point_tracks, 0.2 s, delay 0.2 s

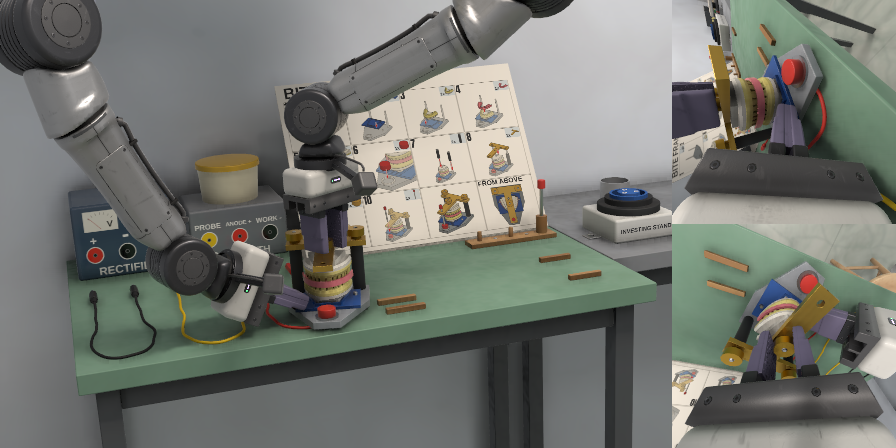R -14 22 1392, 6 96 26, -71 23 -67, 24. L -56 100 1387, 79 30 53, -35 94 0, 0. Base. Camera 1337, -6 -96 -26
0: (318.7, 151.7, 1.360)
1: (335.9, 235.2, 1.406)
2: (312.7, 243.0, 1.377)
10: (216.6, 272.9, 1.323)
11: (290.3, 304.2, 1.387)
12: (295.6, 290.2, 1.387)
base: (0.000, 0.000, 0.000)

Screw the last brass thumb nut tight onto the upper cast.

0: (318.8, 151.3, 1.362)
1: (338.7, 233.9, 1.411)
2: (310.0, 243.3, 1.376)
10: (217.0, 274.7, 1.324)
11: (290.2, 307.0, 1.387)
12: (295.7, 293.1, 1.387)
